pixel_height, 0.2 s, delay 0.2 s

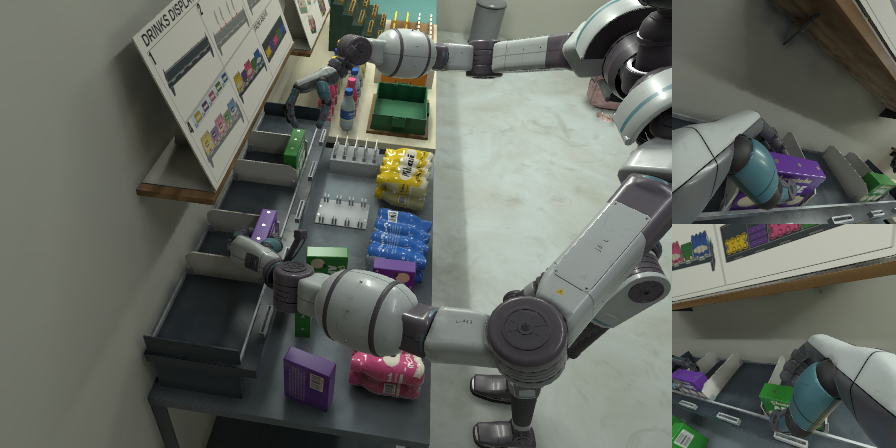R -42 790 1317, -5 74 -67, -99 3 10, 50, tips 21 23 153, 30 94 154, 6 93 154. L -134 868 913, 10 45 89, 99 2 -13, 36, tips 22 -30 153, 30 -87 155, 6 -87 155. Base. Camera 1089, 3 67 74, 100 -5 0

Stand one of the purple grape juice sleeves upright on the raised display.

R306121299500500500499t500500500i500500500m500501500 L260236221500500500517t500509499i500491499m500492499 B500500500
